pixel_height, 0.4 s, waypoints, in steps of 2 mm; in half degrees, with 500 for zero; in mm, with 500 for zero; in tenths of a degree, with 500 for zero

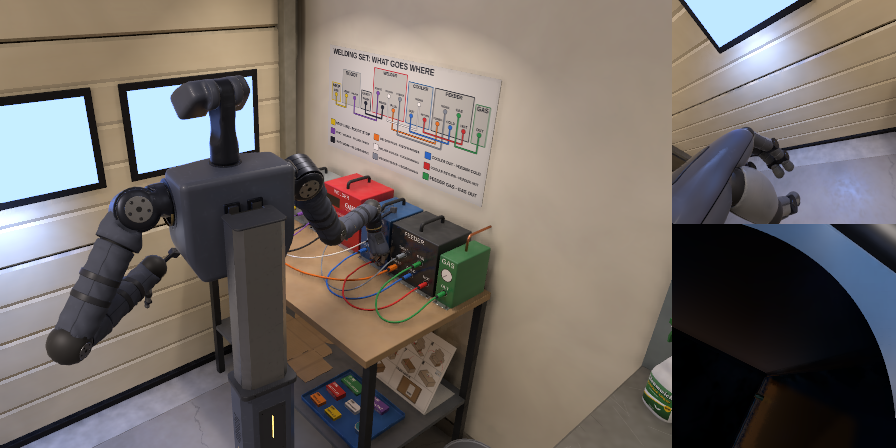R 193 1068 1875, -16 91 39, 50 42 -76, 8, tips 9 36 123, 22 58 126, 6 59 125, -11 43 56, -22 42 51. L -558 952 1373, 0 98 19, 88 9 -46, 23, tips 15 -28 124, 23 -66 125, 6 -66 125, -10 -40 66, -21 -39 59. Base. Camera 1938, 1 44 90, 100 -3 0

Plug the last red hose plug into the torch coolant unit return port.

R378256437502500499492t510532486i498482493m499484492r500500500l501499500 L142300493500500500501t500500500i500500500m500500500r500500500l500500499 B500500500
